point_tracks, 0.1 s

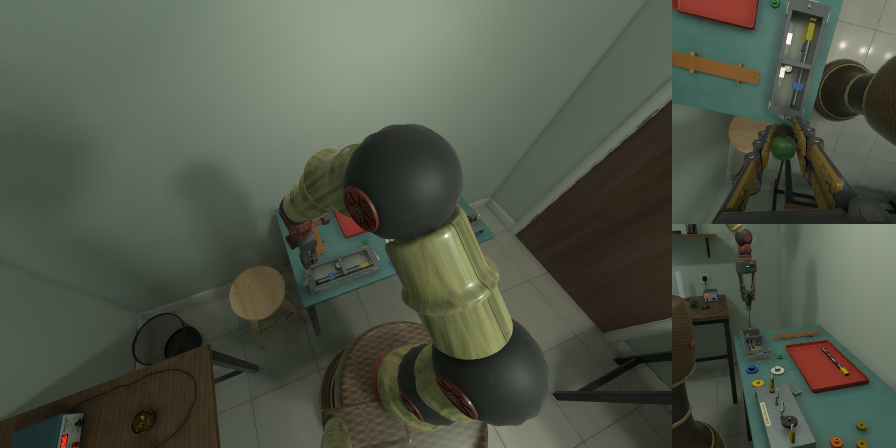R -98 113 860, 1 54 84, 58 68 -44, 31. Base. Camera 1745, 0 -55 -83
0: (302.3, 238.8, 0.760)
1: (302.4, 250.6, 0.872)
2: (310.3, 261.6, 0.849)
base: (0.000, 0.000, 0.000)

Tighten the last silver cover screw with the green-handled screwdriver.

0: (303.0, 240.4, 0.760)
1: (306.8, 254.5, 0.866)
2: (307.0, 260.2, 0.855)
